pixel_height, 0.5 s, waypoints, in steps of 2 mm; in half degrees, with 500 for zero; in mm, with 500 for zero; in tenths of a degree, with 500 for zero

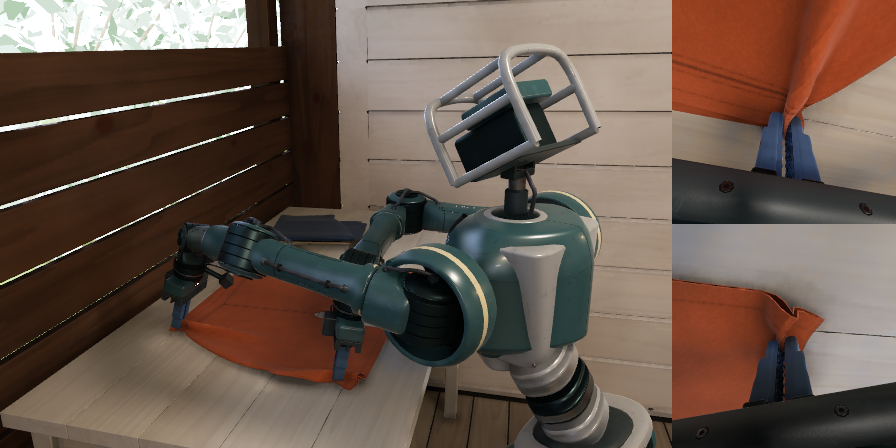R -12 576 971, -20 98 1, 4 2 -100, 4. L -367 576 1201, -30 95 8, -29 -1 -96, 5. Base. Camera 1395, -1 29 96, 100 3 0

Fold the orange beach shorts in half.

R339339439492512495496 L178309421499504505495 B500500500
